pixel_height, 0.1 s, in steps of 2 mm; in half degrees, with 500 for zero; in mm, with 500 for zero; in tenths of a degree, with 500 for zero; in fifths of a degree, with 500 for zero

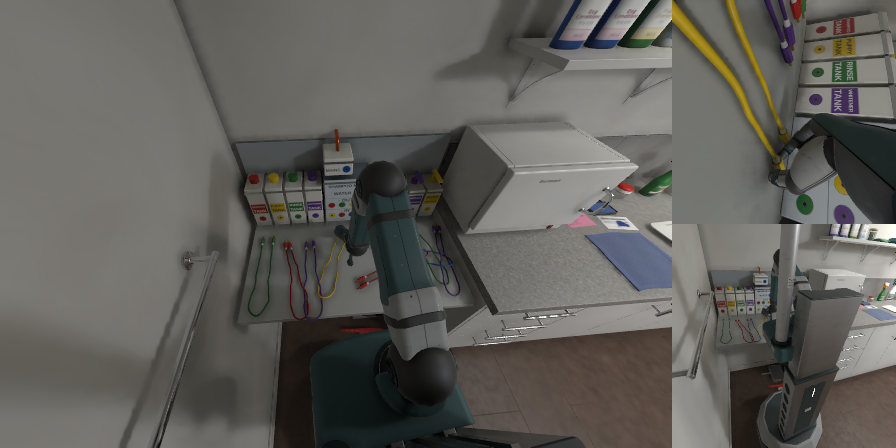R 58 798 630, 40 72 57, -80 -3 60, 8, tips 14 32 124, 15 65 126, 7 44 69. Base. Head -10 49. Camera 1661, 0 76 65, 100 0 0

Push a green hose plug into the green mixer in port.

R348232431500500500492t502512498i502482496m500500499 B500500500 E499500
